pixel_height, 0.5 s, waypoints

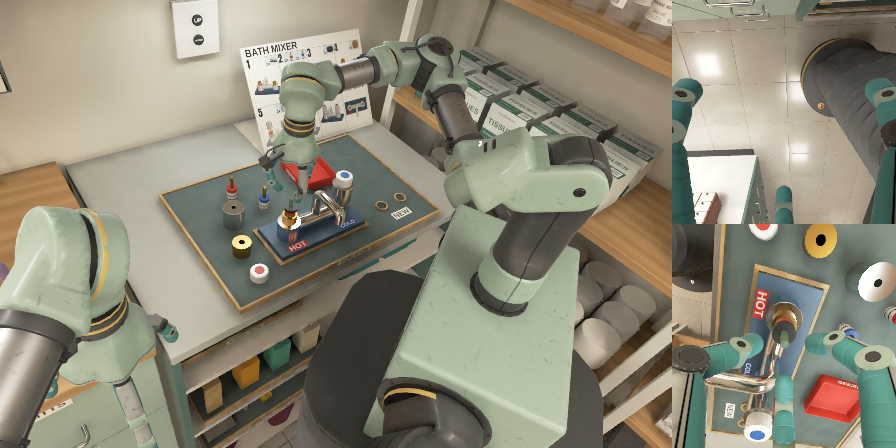R -2 641 755, 0 100 0, -38 0 92, 43, tips 0 -29 146, 26 15 146, -25 15 146. L -175 548 250, 0 100 0, 42 0 91, 142, tips 0 82 147, 71 -41 147, -71 -41 147. Base. Camera 818, 10 69 71, 99 -14 0

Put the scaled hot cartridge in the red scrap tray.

R291200141500500500485t500508500i493496500m507496500 L123386271500500500500 B500500500
